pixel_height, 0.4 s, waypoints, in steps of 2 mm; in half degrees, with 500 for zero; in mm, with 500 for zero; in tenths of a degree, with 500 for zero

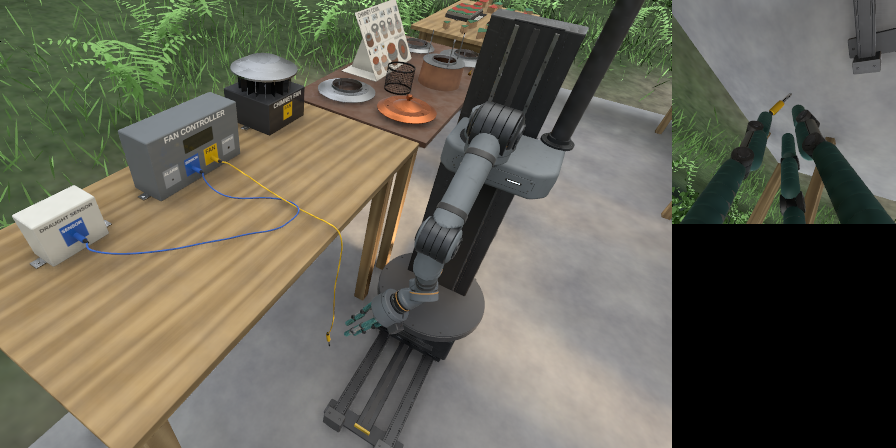R 140 1067 707, -59 81 7, 80 59 -9, 30. Base. Camera 1477, 6 66 75, 100 -8 0

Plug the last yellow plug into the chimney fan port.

R350334190
